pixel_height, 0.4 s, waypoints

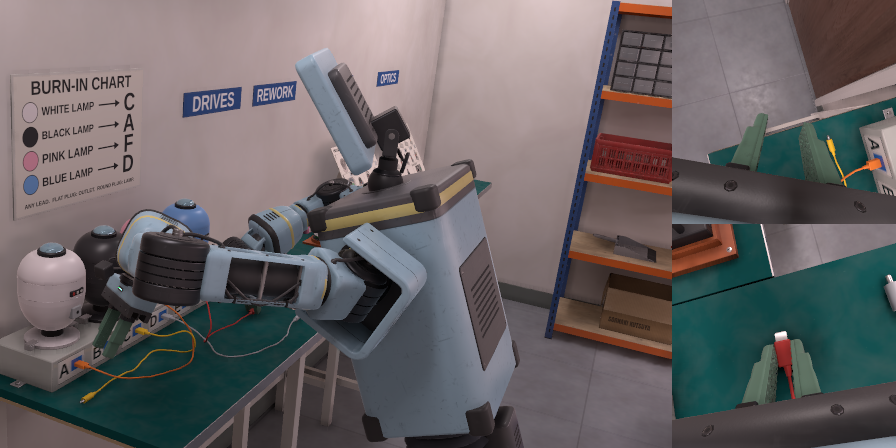R -141 791 1819, 20 87 46, 91 1 -42, 16. L -354 625 1204, -35 89 -29, -63 1 78, 34. Base. Camera 807, 3 28 96, 99 -10 0

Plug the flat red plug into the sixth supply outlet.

R250295047500447500484 L104345182
